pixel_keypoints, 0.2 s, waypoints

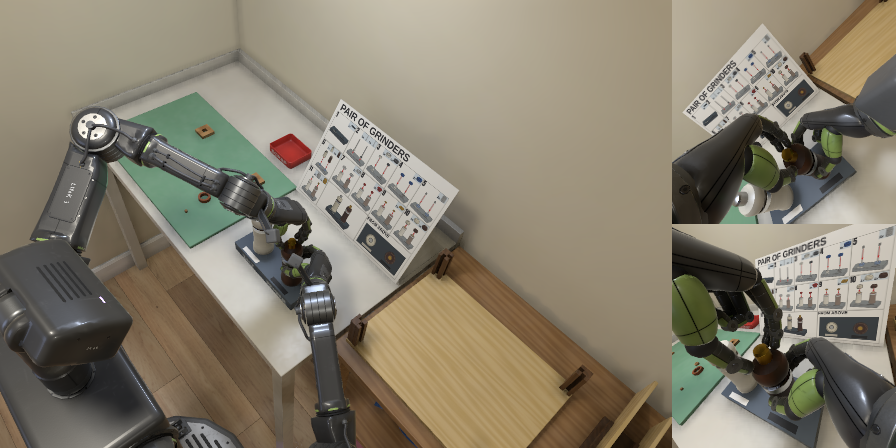R -100 89 1213, -65 -4 76, 65 -56 52, 41, tips 15 17 124, 24 73 125, 6 73 124, -10 43 56, -22 42 51. L -104 39 1163, -8 63 78, -85 37 -38, 28, tips 15 -25 124, 23 -68 125, 7 -69 125, -10 -40 65, -22 -40 58. Base. Camera 1113, 7 -63 -78

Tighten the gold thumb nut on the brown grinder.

R489562500451562503464546497t503532491i498486497m500485495r500499500l501499501 L454474498448537493461513504t500500500i500499501m500500500r500500501l501500501 B500500500
